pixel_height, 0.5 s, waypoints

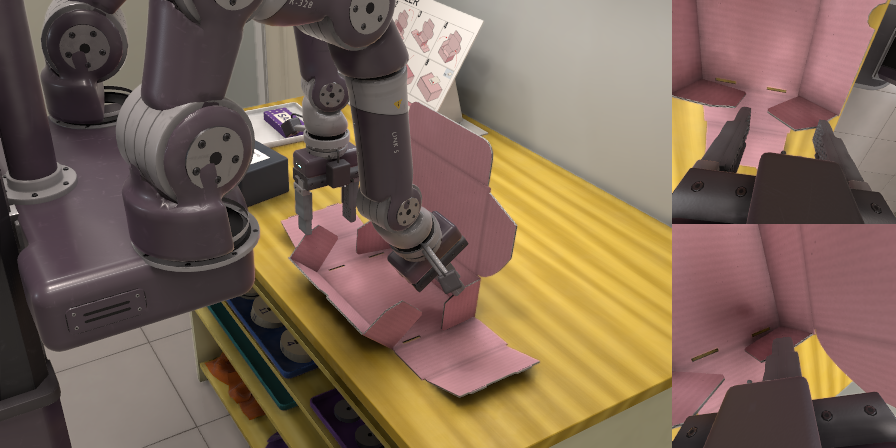R 164 655 939, 45 81 37, 72 -58 40, 0. L -17 638 1099, 0 100 0, -87 0 -50, 70. Base. Camera 737, 0 51 86, 100 1 0

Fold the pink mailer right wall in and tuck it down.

R451284079500500500500 L333220089 B500500500
